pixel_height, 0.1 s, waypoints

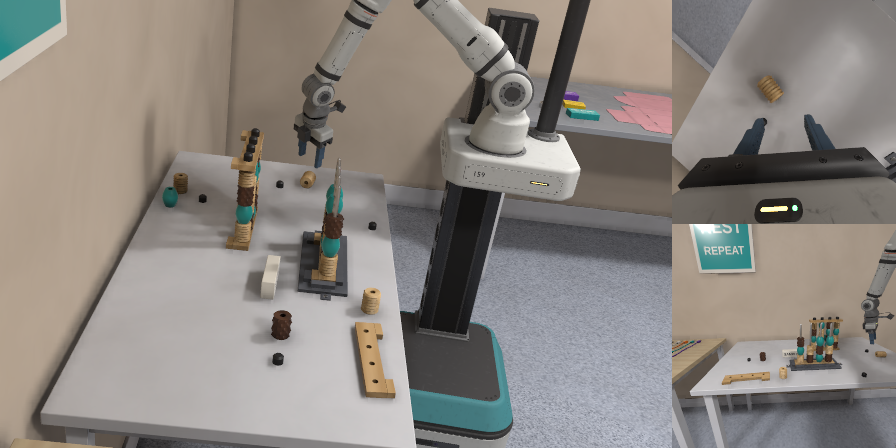R 25 798 1941, 0 97 26, 71 18 -68, 57. Base. Camera 916, 6 46 89, 99 -12 0

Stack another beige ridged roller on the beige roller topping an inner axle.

R309159105521478480500 B500500500
